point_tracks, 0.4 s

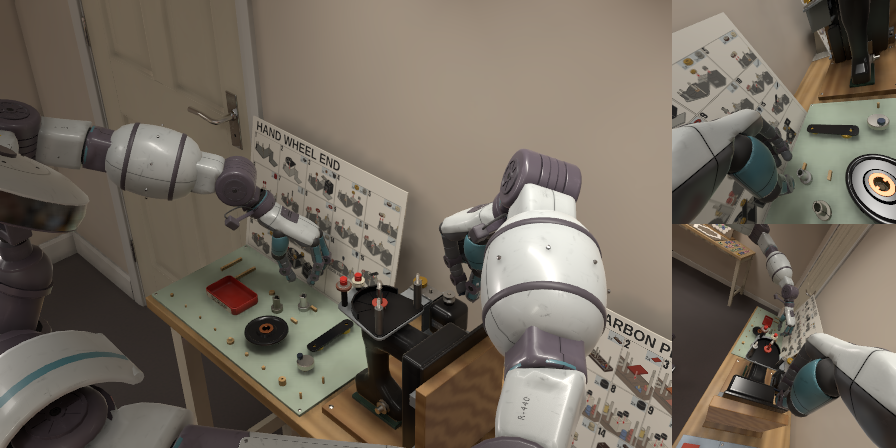R 202 96 1299, 6 85 52, -50 -43 75, 0, tips 21 48 153, 25 68 155, 9 55 85. L -74 107 1813, 6 83 55, -100 2 8, 23, tips 21 -36 154, 34 -79 155, 9 -80 154. Base. Camera 1948, -4 -83 -56
0: (468.9, 218.9, 1.237)
1: (471.3, 289.0, 1.292)
2: (463.2, 282.7, 1.307)
3: (0.021, 0.048, 0.153)
4: (0.025, 0.068, 0.155)
5: (0.009, 0.055, 0.085)
10: (295.5, 226.4, 1.747)
11: (290.4, 273.4, 1.815)
12: (310.3, 273.0, 1.811)
13: (0.021, -0.036, 0.154)
14: (0.034, -0.079, 0.155)
15: (0.009, -0.080, 0.154)
base: (0.000, 0.000, 0.000)

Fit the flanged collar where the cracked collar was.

0: (468.8, 218.9, 1.237)
1: (471.2, 289.0, 1.292)
2: (463.1, 282.7, 1.307)
3: (0.022, 0.052, 0.152)
4: (0.025, 0.065, 0.154)
5: (0.009, 0.055, 0.084)
10: (296.9, 226.7, 1.748)
11: (291.9, 273.6, 1.815)
12: (311.7, 273.2, 1.812)
13: (0.021, -0.037, 0.154)
14: (0.034, -0.080, 0.155)
15: (0.009, -0.080, 0.155)
